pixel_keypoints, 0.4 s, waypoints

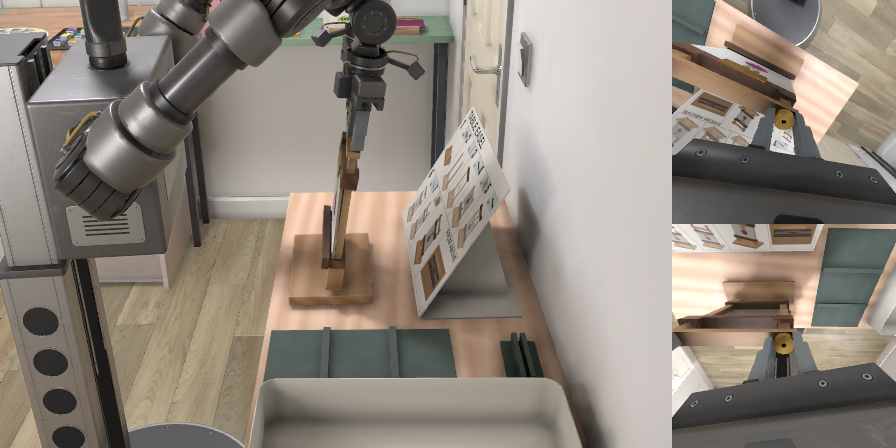R 33 -144 1397, -12 88 46, 22 48 -85, 26. L 34 -220 1542, -11 88 46, -21 -48 85, 26. Base. Camera 840, -3 -88 -47

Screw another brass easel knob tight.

R528271500525369496510377504 L525230501523320497510327504 B500500500
